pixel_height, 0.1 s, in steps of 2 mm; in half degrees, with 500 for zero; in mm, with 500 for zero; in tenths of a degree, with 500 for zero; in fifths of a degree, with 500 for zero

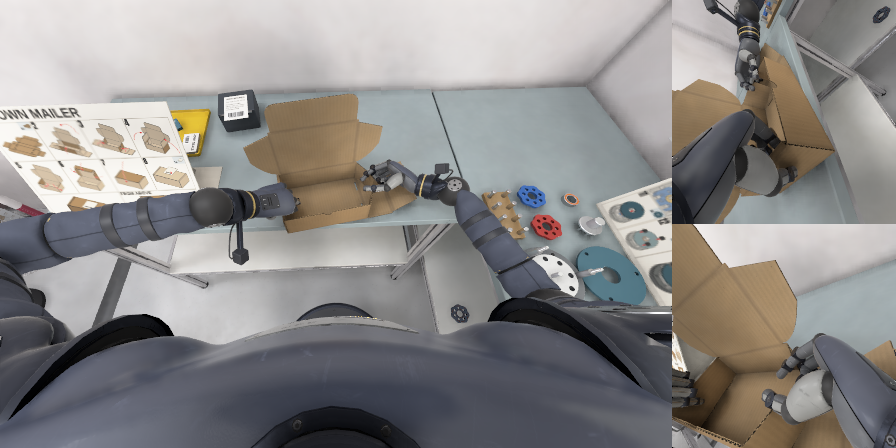R 84 538 390, -92 35 -20, -23 -4 97, 11, tips 26 27 123, 19 62 124, 7 44 67, -10 41 61, -22 40 56. L -135 549 309, -6 91 41, -96 6 -26, 3, tips 15 -33 124, 17 -52 123, 6 -49 73, -10 -42 59, -21 -40 54. Base. Head -2 64. Camera 1450, 0 90 44, 100 0 0

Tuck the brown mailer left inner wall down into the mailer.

R362187448498499500530t489482501i496523501m500500503r500500502l500500501 L285209450500500500497t506468485i503515493m500502497r500500500l500500499 B500500500
